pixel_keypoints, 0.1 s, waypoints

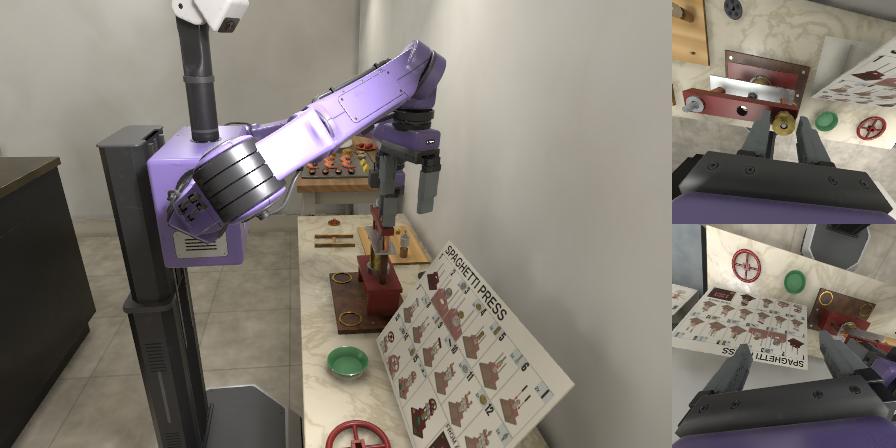R 123 -49 746, -1 91 41, -51 -36 78, 94. L 120 -16 991, -1 91 41, 9 41 -91, 38. Base. Camera 673, 1 -91 -41

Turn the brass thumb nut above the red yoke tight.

R574356501589472500548443500 L553415500560493511539483489 B500500500
